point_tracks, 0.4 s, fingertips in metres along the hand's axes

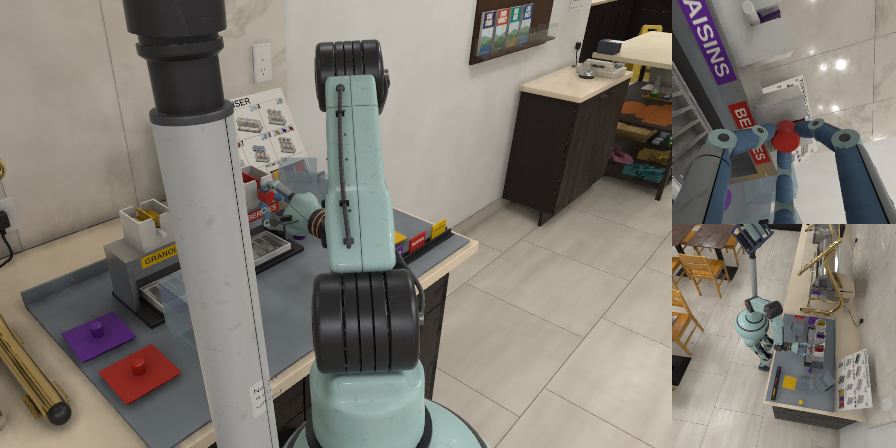R -149 -57 1191, -74 -35 57, 49 -86 11, 24, tips 0 -18 145, 19 11 146, -18 11 145. Base. Camera 698, 1 -87 -49
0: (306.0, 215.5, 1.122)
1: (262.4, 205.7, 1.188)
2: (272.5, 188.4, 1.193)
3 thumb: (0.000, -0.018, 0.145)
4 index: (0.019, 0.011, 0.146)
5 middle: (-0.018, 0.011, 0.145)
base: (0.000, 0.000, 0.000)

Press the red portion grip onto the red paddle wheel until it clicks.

0: (305.3, 215.0, 1.122)
1: (263.0, 201.7, 1.188)
2: (271.0, 191.3, 1.195)
3 thumb: (0.001, 0.008, 0.129)
4 index: (-0.016, -0.010, 0.118)
5 middle: (0.015, -0.007, 0.121)
